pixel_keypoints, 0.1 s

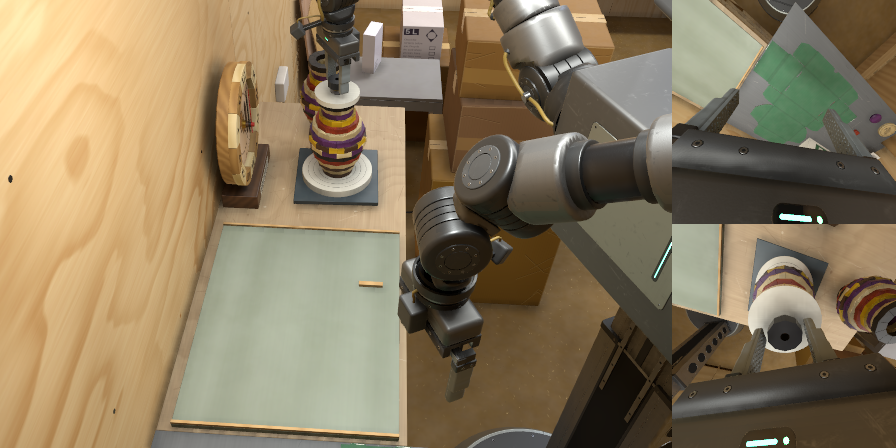R 3 -311 1466, 0 71 70, -45 -63 63, 50. L 117 158 831, 0 71 70, 37 65 -66, 110. Base. Camera 1091, 0 -71 -70

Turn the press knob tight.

R500211500514294506487278495 L604596500 B500500500
